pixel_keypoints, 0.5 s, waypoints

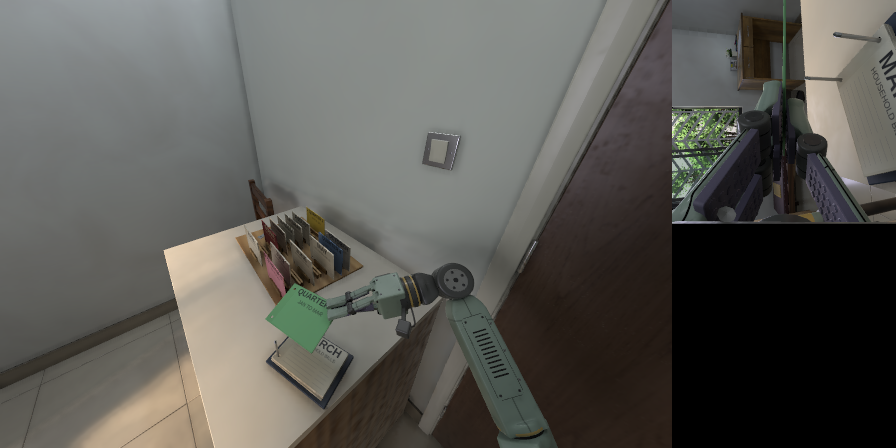R -1 184 481, -96 27 10, 28 74 61, 1. Base. Camera 552, 0 -86 -50

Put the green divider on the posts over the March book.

R558648552504658515505666502
